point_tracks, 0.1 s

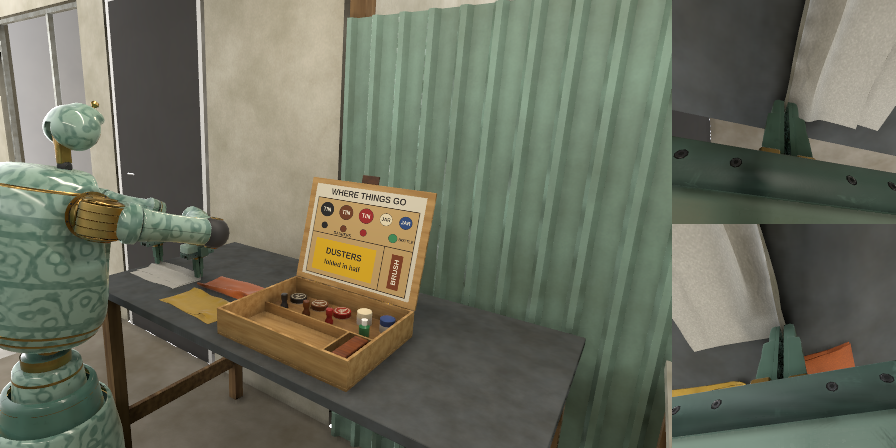R -504 183 1618, -2 96 27, 59 -20 78, 3. L -705 144 1755, -2 96 27, -58 21 -78, 3. Base. Camera 599, 4 -97 -23
0: (195.6, 241.6, 1.586)
1: (195.1, 273.7, 1.609)
2: (200.2, 271.9, 1.627)
10: (155.0, 230.2, 1.723)
11: (155.2, 260.0, 1.746)
12: (160.3, 258.4, 1.764)
base: (0.000, 0.000, 0.000)

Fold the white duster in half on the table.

0: (195.8, 243.0, 1.587)
1: (195.6, 275.0, 1.611)
2: (200.1, 273.4, 1.627)
10: (155.0, 231.0, 1.723)
11: (155.3, 260.7, 1.746)
12: (159.9, 259.3, 1.762)
